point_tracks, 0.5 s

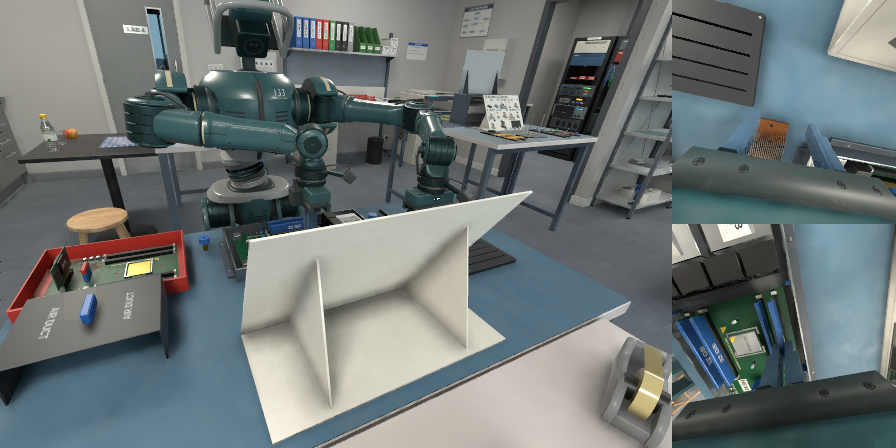R -59 20 731, -5 89 45, 42 43 -80, 5. L 211 28 785, -5 89 45, -90 15 -40, 63. Base. Camera 419, 5 -89 -44
0: (309.9, 182.0, 0.677)
1: (307.2, 229.2, 0.741)
2: (311.1, 234.1, 0.721)
10: (429.9, 188.6, 0.730)
11: (406.9, 237.2, 0.768)
12: (433.9, 231.6, 0.802)
base: (0.000, 0.000, 0.000)

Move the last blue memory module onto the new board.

0: (309.7, 188.0, 0.684)
1: (307.5, 234.8, 0.746)
2: (310.7, 238.8, 0.730)
10: (429.9, 188.6, 0.730)
11: (406.9, 237.2, 0.768)
12: (433.9, 231.7, 0.801)
